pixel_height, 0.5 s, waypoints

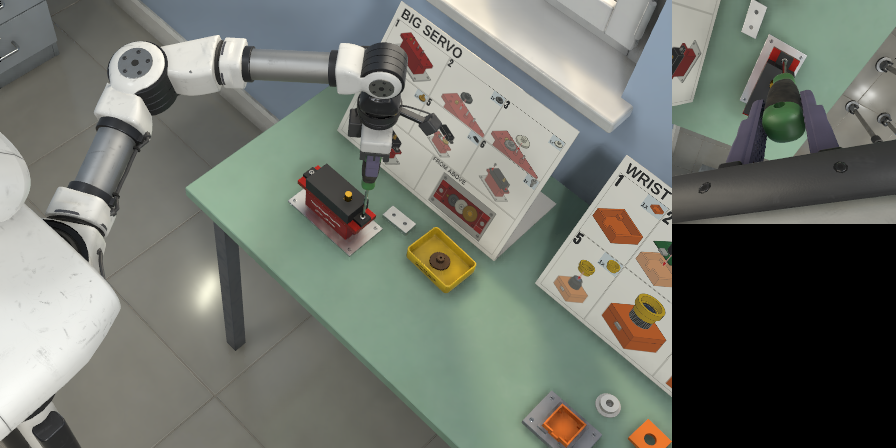R 124 1245 931, 1 100 1, -8 1 -100, 31. Camera 1494, 4 84 54, 100 -5 0

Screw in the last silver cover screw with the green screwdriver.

R369161248501637501490
